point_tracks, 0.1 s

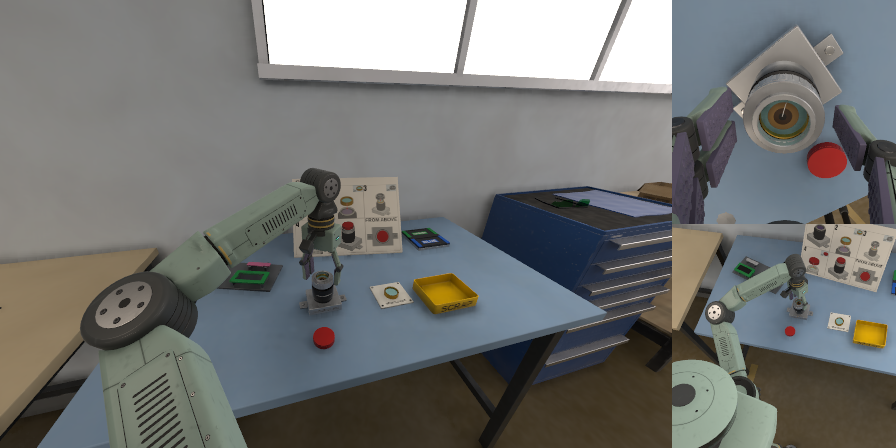R -36 136 601, -1 91 42, 91 18 -36, 72. Base. Camera 476, 0 -91 -42
0: (320.5, 234.1, 0.550)
1: (306.5, 269.3, 0.618)
2: (337.2, 278.3, 0.584)
base: (0.000, 0.000, 0.000)

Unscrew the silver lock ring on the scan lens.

0: (320.3, 235.6, 0.552)
1: (306.5, 270.7, 0.620)
2: (337.2, 279.5, 0.586)
